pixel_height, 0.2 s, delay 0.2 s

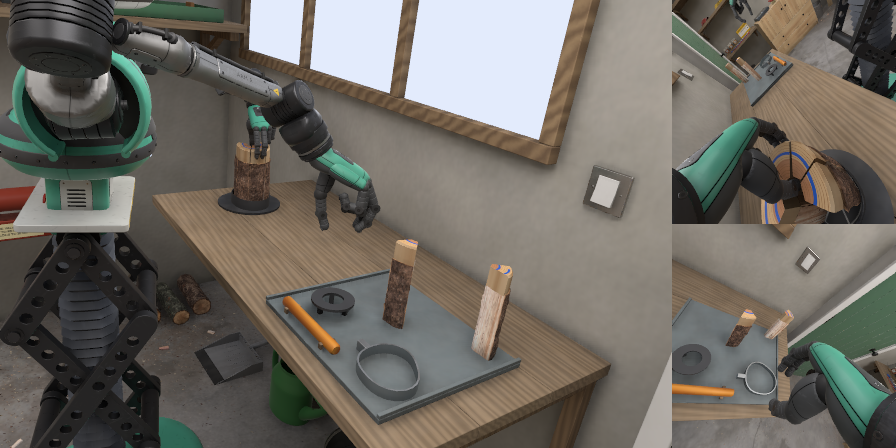R 46 346 849, 2 100 -2, 98 -1 18, 42, tips 15 18 125, 24 75 126, 7 75 125, -10 40 66, -21 39 60. L -197 454 1621, 3 100 2, -43 -1 90, 51, tips 15 -13 124, 24 -78 125, 6 -79 126, -10 -43 56, -22 -42 51. Base. Camera 643, 4 38 92, 99 -11 0

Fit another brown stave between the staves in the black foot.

R341222297500500500499t500500500i500500500m500500500r500500500l501500500 L255151188500500500507t500504500i500495500m499496500r500501500l500500500
